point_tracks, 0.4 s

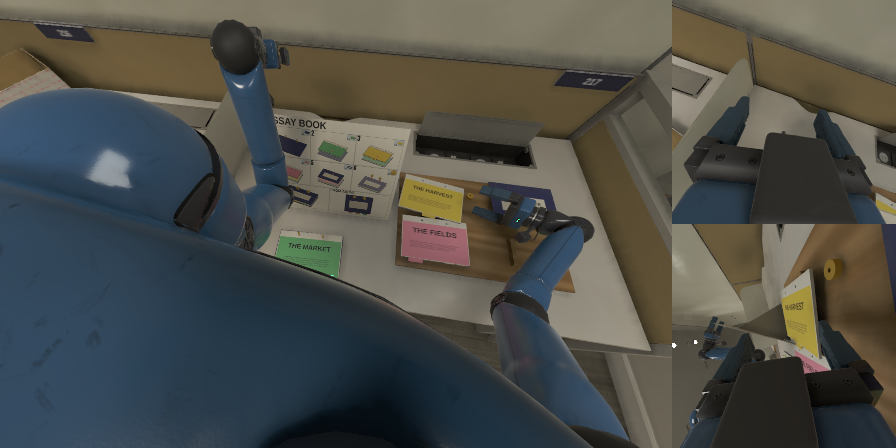R 457 -72 707, -76 -40 51, 27 53 81, 94. L -179 -421 572, -4 -54 84, 100 -4 2, 94. Base. Head 32 65. Camera 1457, 0 -42 -91
0: (525.2, 214.6, 0.646)
1: (484.7, 188.4, 0.661)
2: (475.5, 210.4, 0.753)
10: (252.1, 53.7, 0.471)
11: (287.3, 57.5, 0.573)
12: (242.4, 58.6, 0.571)
base: (0.000, 0.000, 0.000)
head: (0.557, 1.132)

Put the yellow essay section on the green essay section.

0: (517.7, 213.8, 0.659)
1: (478.2, 188.1, 0.674)
2: (469.9, 209.7, 0.766)
10: (252.2, 53.6, 0.471)
11: (287.4, 57.5, 0.573)
12: (242.5, 58.6, 0.571)
